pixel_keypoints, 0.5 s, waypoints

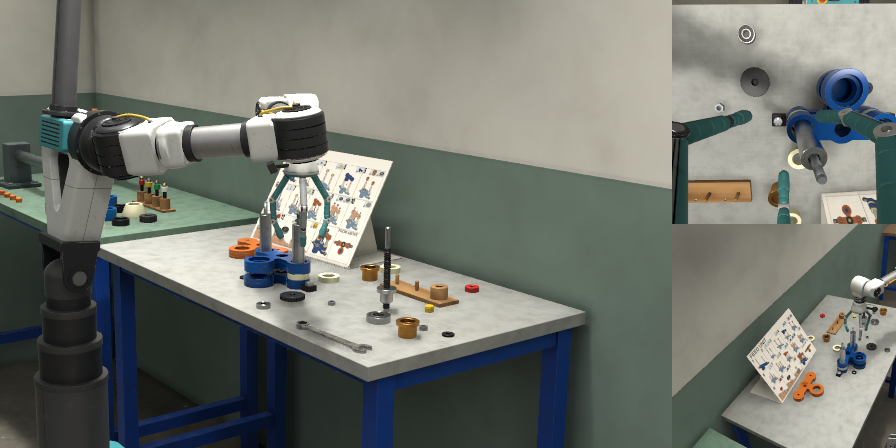R -81 29 2358, -1 98 21, -12 -21 97, 94, tips 0 -52 200, 44 25 199, -50 28 200. Base. Camera 644, 1 -98 -21

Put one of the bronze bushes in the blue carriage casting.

R516407420518498420512482421t500500500i501500500m505497500 B500500500
